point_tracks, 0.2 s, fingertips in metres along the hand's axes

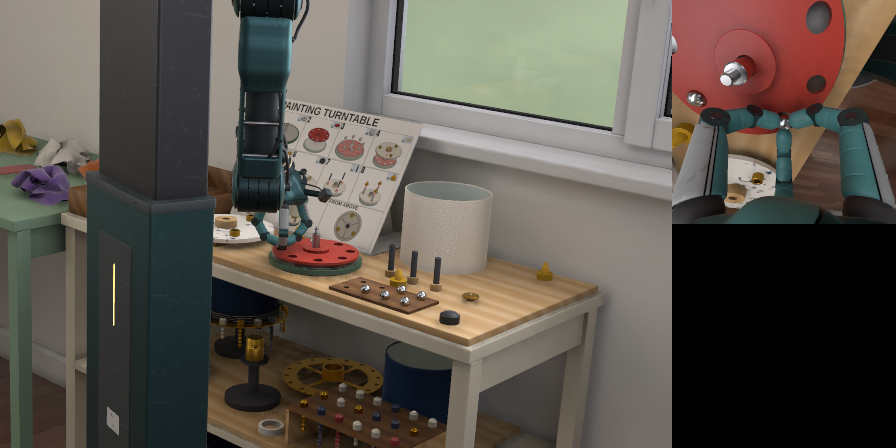R -110 45 2256, -6 97 25, -82 9 -57, 13, tips 0 -14 137, 13 8 137, -13 8 137. Base. Camera 1449, 6 -97 -25
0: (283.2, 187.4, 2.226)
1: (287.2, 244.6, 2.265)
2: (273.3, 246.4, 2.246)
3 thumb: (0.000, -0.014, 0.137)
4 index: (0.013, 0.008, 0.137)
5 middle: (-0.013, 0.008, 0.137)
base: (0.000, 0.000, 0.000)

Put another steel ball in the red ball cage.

0: (283.4, 189.6, 2.226)
1: (284.7, 247.0, 2.262)
2: (276.3, 248.1, 2.251)
3 thumb: (0.000, -0.002, 0.127)
4 index: (-0.004, -0.002, 0.122)
5 middle: (0.004, -0.002, 0.122)
